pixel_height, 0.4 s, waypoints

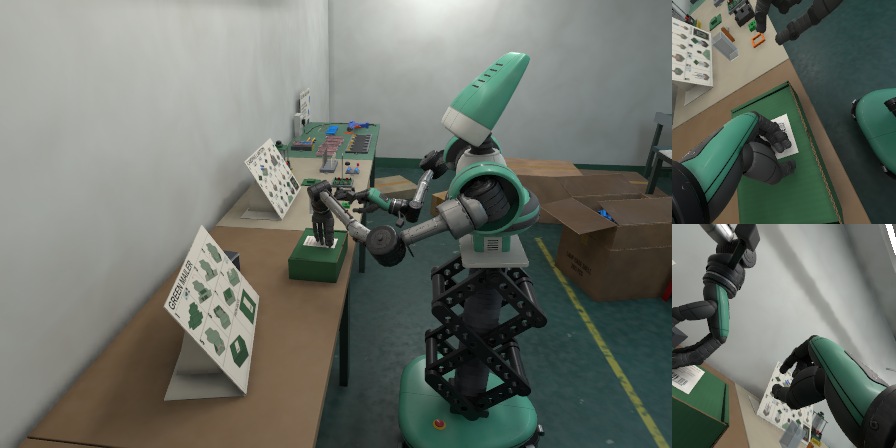R 64 646 1584, -84 44 31, -46 -89 3, 9, tips 15 30 125, 15 63 125, 6 43 74, -10 40 66, -22 39 59. L -24 727 1440, 9 96 -28, 1 -28 -96, 17, tips 15 -31 124, 21 -63 126, 5 -63 126, -13 -63 121, -28 -65 109. Base. Camera 824, 0 41 91, 100 0 0

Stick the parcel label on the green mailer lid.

R352205177500500500501t500500500i500500500m500500500r500499499l500500500 L313241094498499499503t500500500i500500500m499495503l500500500 B500500500
